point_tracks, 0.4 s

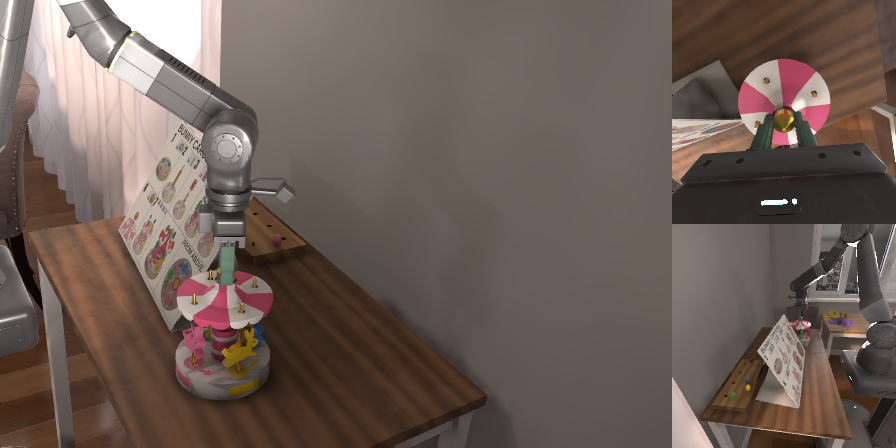R -177 77 1082, -10 89 44, 19 46 -87, 29. Base. Camera 1570, 10 -89 -45
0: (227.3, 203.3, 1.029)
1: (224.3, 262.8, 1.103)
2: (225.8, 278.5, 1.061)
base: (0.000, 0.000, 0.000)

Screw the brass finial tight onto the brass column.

0: (227.3, 203.1, 1.029)
1: (224.0, 260.9, 1.108)
2: (225.8, 280.1, 1.056)
